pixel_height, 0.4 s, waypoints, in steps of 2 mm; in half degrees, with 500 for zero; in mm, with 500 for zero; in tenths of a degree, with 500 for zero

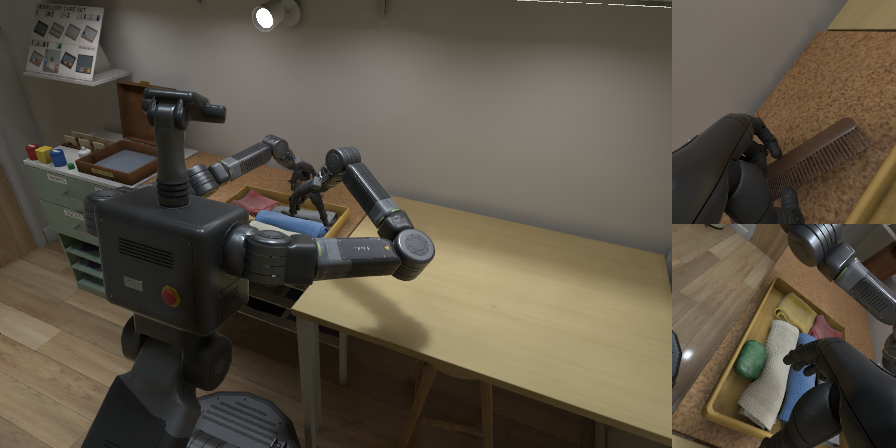R -82 697 1133, 0 100 0, -86 0 50, 96, tips 15 -10 124, 21 103 125, 4 104 126, -13 104 122, -28 99 105. L -123 812 1518, 0 100 1, -74 0 -67, 22, tips 16 -21 107, 17 -71 108, 6 -45 64, -10 -42 57, -21 -41 52. Base. Camera 1602, 0 54 84, 100 1 0

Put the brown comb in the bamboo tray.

R308216452t500500500m500500500r500500500l499503498 L303179413500499500485t500498499i501504499m500500500r500500500l500500500 B500500500
